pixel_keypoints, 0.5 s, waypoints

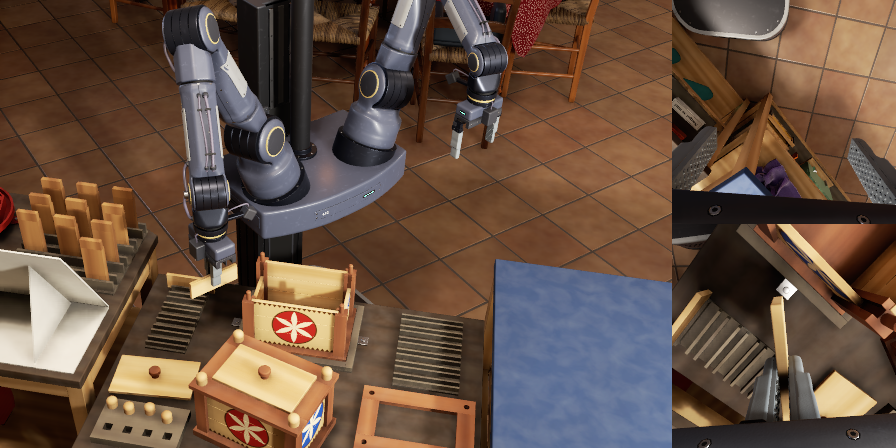R -259 114 1770, -5 79 62, 61 51 -60, 7. L 326 -190 1994, -5 78 62, 77 -37 52, 110. Base. Camera 1350, 4 -79 -62

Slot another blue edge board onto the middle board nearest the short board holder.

R413481491410547488419550495 L642315500653368500616393500 B500500500
